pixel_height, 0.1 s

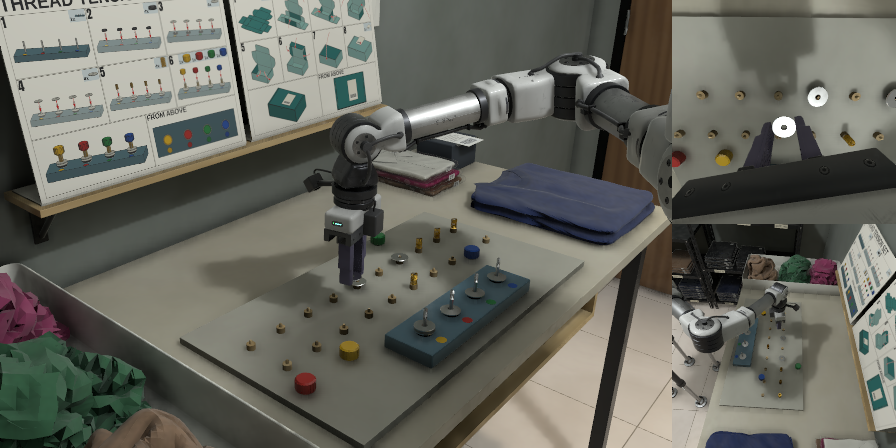R 28 523 996, -1 100 0, 46 0 89, 30. Base. Camera 597, 0 40 92, 100 0 0

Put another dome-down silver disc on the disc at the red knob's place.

R379268089500497499495
